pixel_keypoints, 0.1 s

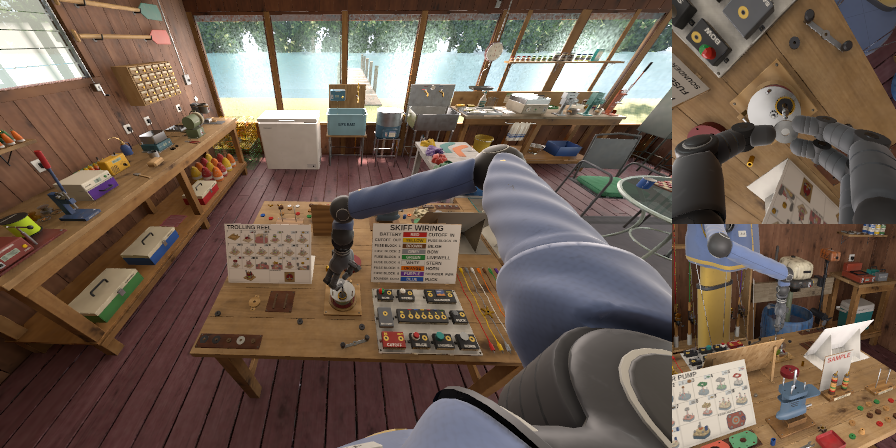R 22 239 932, 0 77 63, -71 44 -54, 17, tips 0 -21 158, 15 18 160, -15 19 160. Base. Camera 938, 0 -77 -63

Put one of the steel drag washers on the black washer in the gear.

R506558500506583496503588505t500502499i500499499m500497499 B500500500
